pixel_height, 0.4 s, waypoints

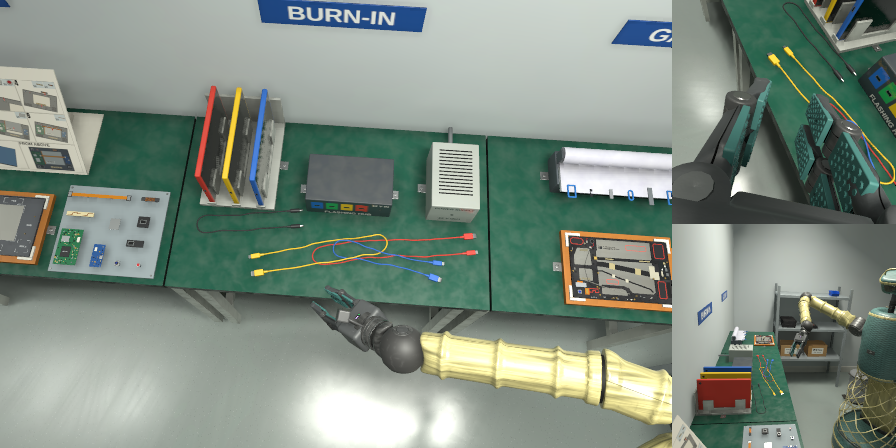R -17 1132 226, -60 64 49, 64 1 77, 34. Base. Camera 1306, 0 94 34, 100 0 0

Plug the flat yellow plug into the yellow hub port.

R352284149506491507500 B500500500
